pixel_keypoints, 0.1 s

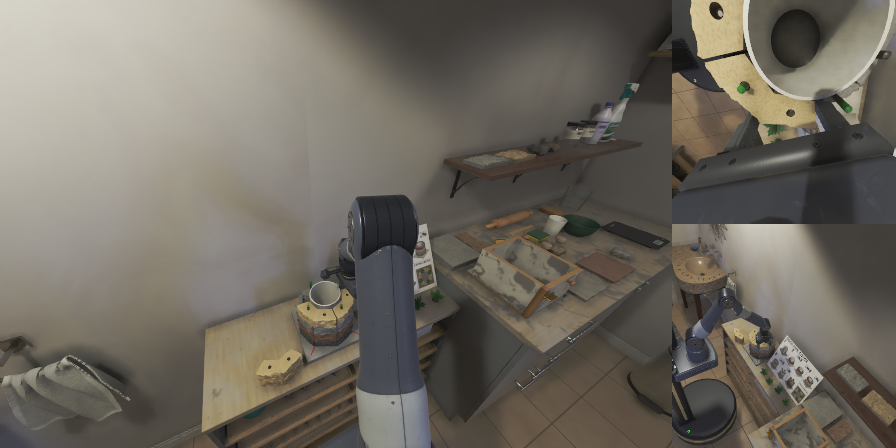R 47 264 805, 0 84 54, -50 -47 73, 78. Base. Camera 829, 0 -84 -54

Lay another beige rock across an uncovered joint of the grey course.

R513573499521626495504593505 B500500500
